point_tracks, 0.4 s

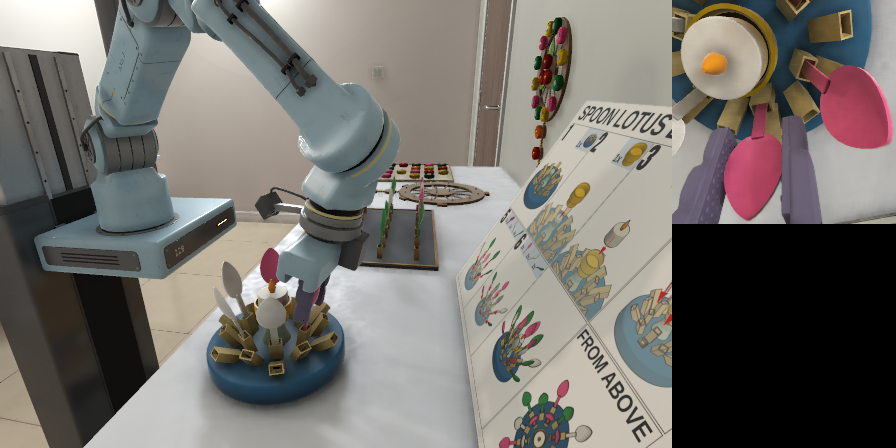R -24 86 450, -19 90 39, 36 -31 88, 31. Camera 315, -4 -94 -33
0: (334.1, 203.1, 0.403)
1: (305.7, 305.6, 0.428)
2: (323.0, 285.3, 0.473)

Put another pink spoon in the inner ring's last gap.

0: (334.1, 202.9, 0.403)
1: (303.9, 307.5, 0.424)
2: (324.3, 283.6, 0.477)
